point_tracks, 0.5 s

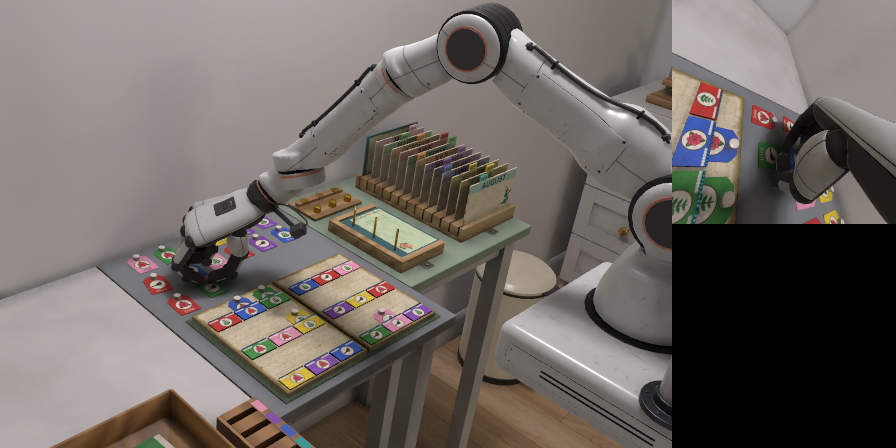R -247 107 1468, -24 77 58, -94 -3 -35, 0, tips 24 52 154, 26 80 157, 9 62 101, -14 57 90, -30 56 81. Base. Camera 825, 9 -87 -48
0: (213.5, 230.8, 1.397)
1: (209.0, 280.0, 1.471)
2: (198.4, 279.9, 1.464)
3: (0.024, 0.052, 0.154)
4: (0.026, 0.080, 0.157)
5: (0.009, 0.062, 0.101)
6: (-0.014, 0.057, 0.090)
7: (-0.030, 0.056, 0.081)
base: (0.000, 0.000, 0.000)

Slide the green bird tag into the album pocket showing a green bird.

0: (224.1, 219.6, 1.379)
1: (218.9, 269.7, 1.453)
2: (208.2, 269.6, 1.446)
3: (0.025, 0.064, 0.149)
4: (0.028, 0.068, 0.151)
5: (0.009, 0.062, 0.093)
6: (-0.014, 0.058, 0.084)
7: (-0.030, 0.058, 0.076)
